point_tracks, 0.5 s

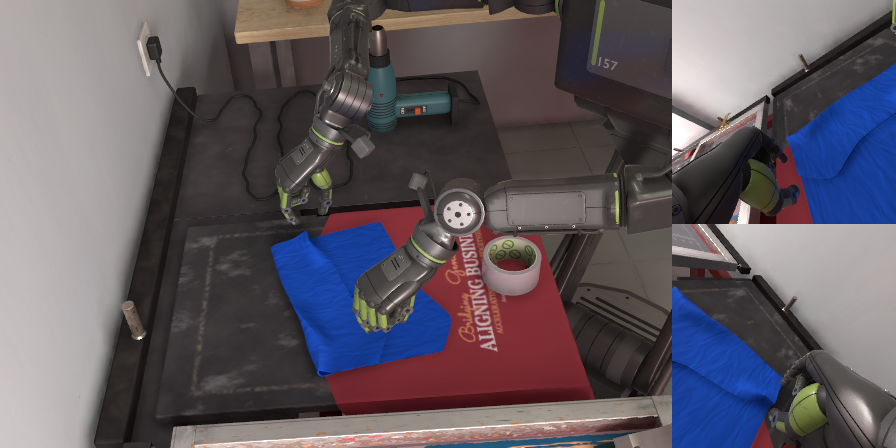R -47 -19 1328, 12 72 68, -93 33 -18, 20, tips 15 22 124, 16 71 125, 6 43 74, -10 40 66, -21 39 59. L 71 141 1131, 6 76 65, 95 -24 20, 21, tips 15 -22 124, 15 -72 126, 6 -43 74, -10 -40 66, -22 -39 60. Camera 946, -8 -74 -66
0: (296.5, 157.5, 1.246)
1: (318.4, 208.3, 1.331)
2: (296.6, 215.8, 1.324)
3: (0.015, 0.022, 0.124)
4: (0.016, 0.071, 0.125)
5: (0.006, 0.043, 0.074)
6: (-0.010, 0.040, 0.066)
7: (-0.021, 0.039, 0.059)
10: (382.4, 259.6, 1.053)
11: (396.6, 315.3, 1.135)
12: (370.7, 322.7, 1.127)
13: (0.015, -0.022, 0.124)
14: (0.015, -0.072, 0.126)
15: (0.006, -0.043, 0.074)
16: (-0.010, -0.040, 0.066)
17: (-0.022, -0.039, 0.060)

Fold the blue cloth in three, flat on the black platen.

0: (343.6, 155.0, 1.272)
1: (362.5, 206.3, 1.356)
2: (336.9, 215.2, 1.344)
3: (0.015, 0.016, 0.124)
4: (0.015, 0.077, 0.125)
6: (-0.010, 0.040, 0.065)
10: (422.7, 253.0, 1.084)
11: (436.1, 305.5, 1.170)
12: (405.0, 312.5, 1.163)
13: (0.015, -0.016, 0.124)
14: (0.015, -0.077, 0.125)
17: (-0.021, -0.039, 0.059)
